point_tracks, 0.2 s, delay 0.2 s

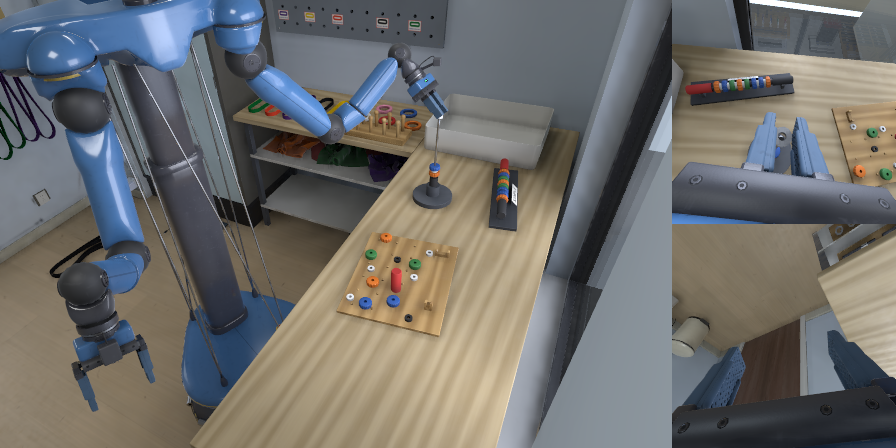R -410 315 864, 17 94 30, 79 -31 54, 94. L 339 -363 1460, 61 79 10, -59 54 -60, 21. Base. Camera 1003, -6 -78 -63
0: (101.1, 332.9, 0.828)
1: (89.0, 402.7, 0.834)
2: (151.0, 372.8, 0.895)
10: (417.7, 80.7, 1.448)
11: (436.7, 113.4, 1.448)
12: (442.5, 108.6, 1.472)
base: (0.000, 0.000, 0.000)

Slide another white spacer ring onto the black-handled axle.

0: (100.9, 332.8, 0.829)
1: (88.9, 402.6, 0.834)
2: (150.9, 372.7, 0.895)
10: (417.2, 87.6, 1.463)
11: (437.6, 118.7, 1.469)
12: (440.4, 116.3, 1.481)
